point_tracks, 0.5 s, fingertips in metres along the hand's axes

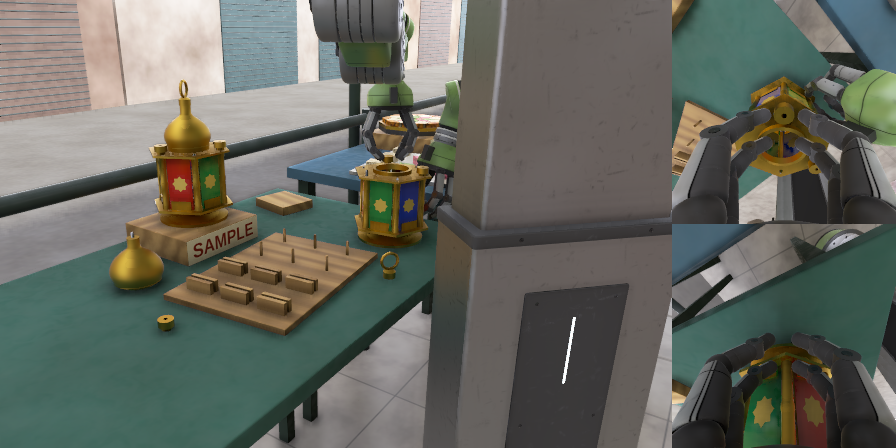R 189 -31 1213, -32 94 12, 54 29 -79, 17, tips 19 -17 147, 18 17 147, -18 17 147, -18 -16 147. L 112 -148 1165, 1 98 22, 100 -3 7, 29, tips 19 23 147, 18 -23 147, -18 -21 146, -18 22 146. Base. Camera 422, 0 -94 -34
0: (440.3, 156.3, 1.198)
1: (415.9, 206.5, 1.227)
2: (427.3, 211.1, 1.198)
3 thumb: (0.019, -0.017, 0.147)
4 index: (0.018, 0.017, 0.147)
5 middle: (-0.018, 0.017, 0.147)
6 ring: (-0.018, -0.016, 0.147)
10: (389.0, 93.7, 1.139)
11: (400.2, 152.2, 1.167)
12: (376.9, 152.7, 1.163)
13 thumb: (0.019, 0.023, 0.147)
14 index: (0.018, -0.023, 0.147)
15 middle: (-0.018, -0.021, 0.146)
16 ring: (-0.018, 0.022, 0.146)
base: (0.000, 0.000, 0.000)

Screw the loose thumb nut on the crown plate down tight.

0: (440.3, 159.3, 1.198)
1: (416.4, 209.6, 1.228)
2: (427.8, 214.2, 1.199)
5 middle: (-0.018, 0.022, 0.149)
10: (390.0, 93.5, 1.141)
11: (397.6, 148.8, 1.199)
12: (392.1, 153.5, 1.155)
13 thumb: (0.019, 0.022, 0.147)
15 middle: (-0.018, -0.023, 0.146)
